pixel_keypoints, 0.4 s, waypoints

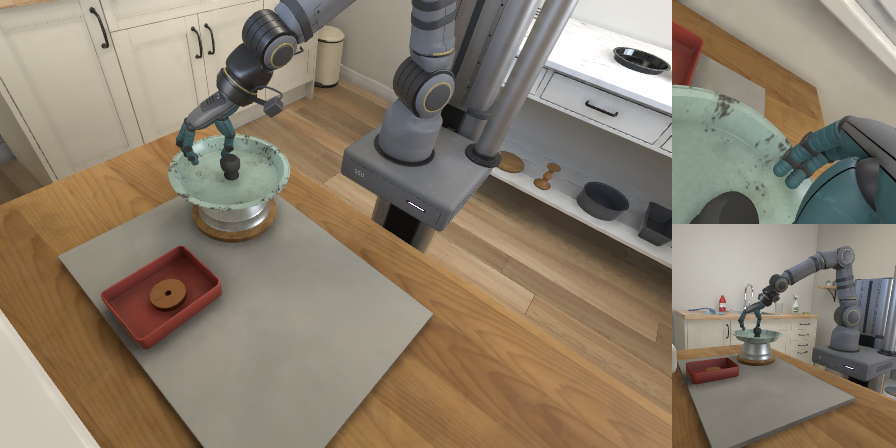R -216 -118 640, -12 68 73, -94 15 -29, 37, tips 7 18 103, 17 68 106, 3 68 105. Base. Camera 555, 12 -67 -73

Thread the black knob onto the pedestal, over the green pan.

R384309496413401500371408494t504488501i500500500m500501501 B500500500
